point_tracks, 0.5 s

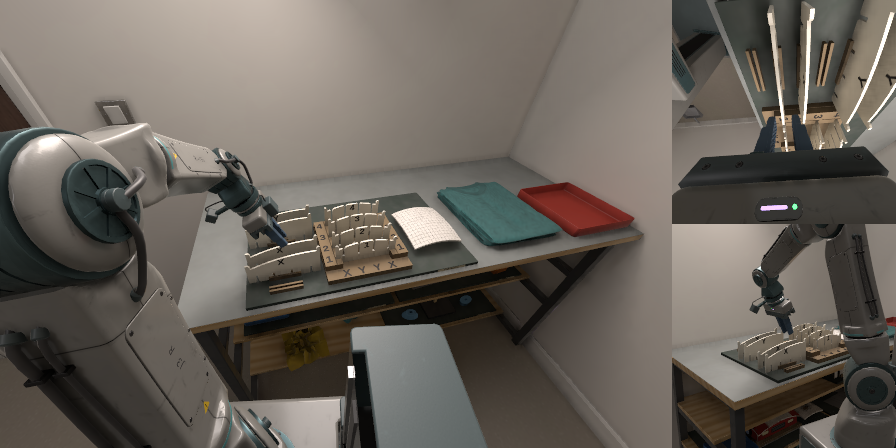R -138 36 650, 43 63 65, -24 -62 75, 22. Base. Head -93 39. Camera 592, 0 -77 -63
0: (249.8, 205.4, 0.572)
1: (281.1, 242.9, 0.635)
2: (279.7, 232.0, 0.666)
base: (0.000, 0.000, 0.000)
head: (-1.616, 0.686)

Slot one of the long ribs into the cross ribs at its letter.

0: (253.8, 233.2, 0.616)
1: (282.1, 266.0, 0.679)
2: (280.8, 254.8, 0.710)
